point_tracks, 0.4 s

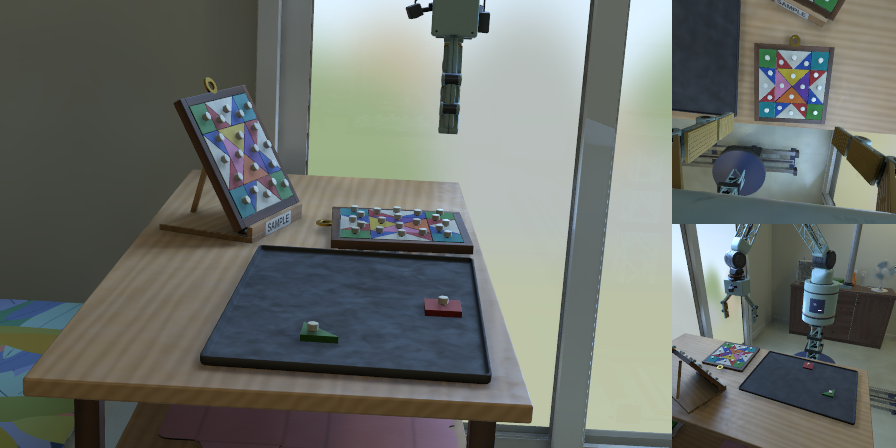R 203 -179 2031, -4 97 25, 10 -24 96, 176. Camera 1293, 4 -97 -25
0: (451.3, 57.8, 2.002)
1: (447.1, 133.3, 1.937)
2: (447.1, 116.1, 2.126)

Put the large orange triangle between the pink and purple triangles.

done
